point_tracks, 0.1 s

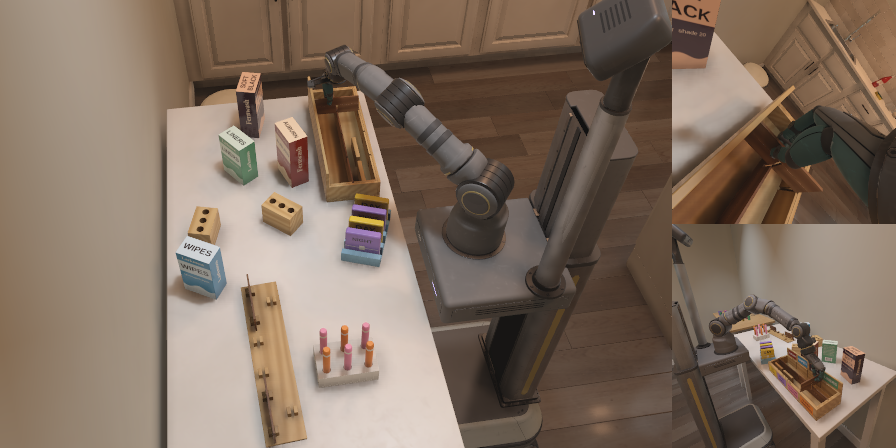R -18 -346 1976, 3 72 69, -20 -67 71, 0, tips 14 34 104, 17 44 105, 6 44 105. Base. Camera 1373, 1 -65 -76
0: (326.9, 62.2, 1.893)
1: (329.3, 101.8, 1.969)
2: (327.9, 97.9, 1.983)
3: (0.014, 0.034, 0.104)
4: (0.017, 0.044, 0.105)
5: (0.006, 0.044, 0.105)
base: (0.000, 0.000, 0.000)

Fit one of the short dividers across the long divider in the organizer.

0: (327.6, 65.0, 1.888)
1: (329.5, 102.9, 1.970)
2: (328.0, 98.6, 1.984)
3: (0.018, 0.064, 0.087)
4: (0.016, 0.024, 0.094)
5: (0.004, 0.033, 0.099)
